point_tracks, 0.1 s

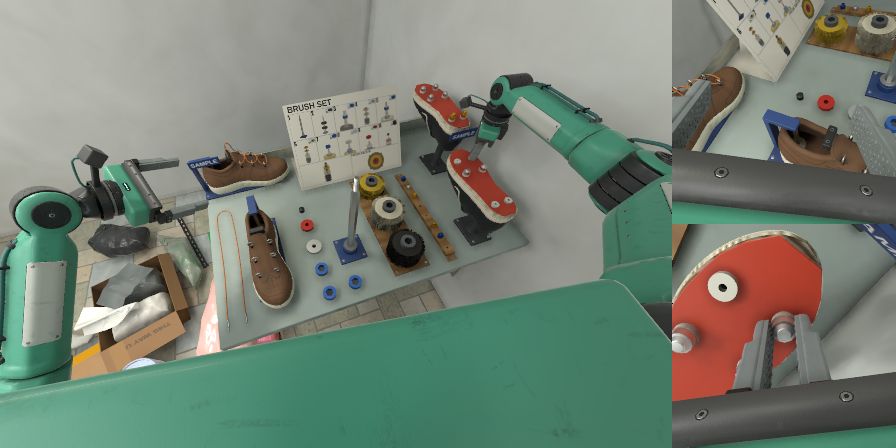R 443 -226 834, 0 55 84, 42 -76 50, 18. L -316 -85 550, 60 -31 73, 61 77 -17, 110. Base. Camera 765, 0 -55 -83
0: (492.2, 119.5, 0.733)
1: (472.2, 156.2, 0.824)
2: (474.1, 148.8, 0.843)
10: (116.7, 196.2, 0.462)
11: (201.9, 206.0, 0.539)
12: (170.3, 160.1, 0.561)
base: (0.000, 0.000, 0.000)

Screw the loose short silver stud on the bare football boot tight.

0: (491.9, 119.8, 0.733)
1: (471.0, 153.9, 0.831)
2: (474.9, 151.3, 0.837)
10: (116.7, 196.2, 0.462)
11: (201.9, 206.0, 0.539)
12: (170.2, 160.1, 0.561)
